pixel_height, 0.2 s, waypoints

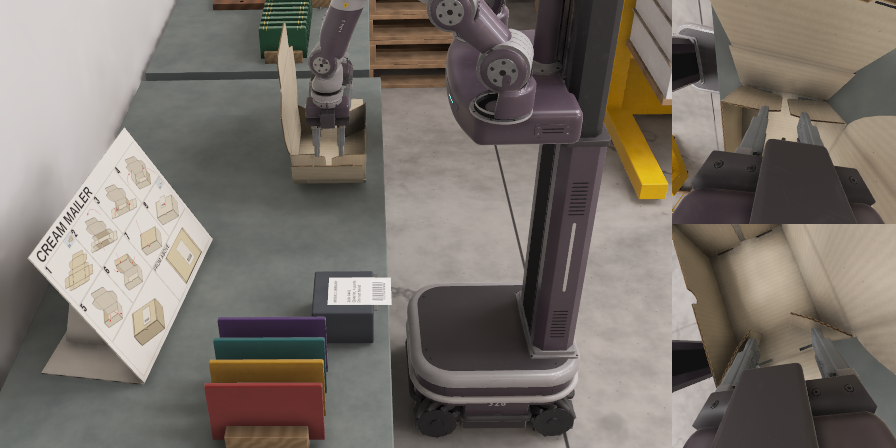R -50 1045 1926, -12 82 -56, -97 1 22, 75. L -46 1019 1708, 0 100 0, -100 0 1, 43. Base. Camera 1103, -2 58 81, 100 3 0

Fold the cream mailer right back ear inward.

R331095093534494501501 L329150078500500499501 B500500500
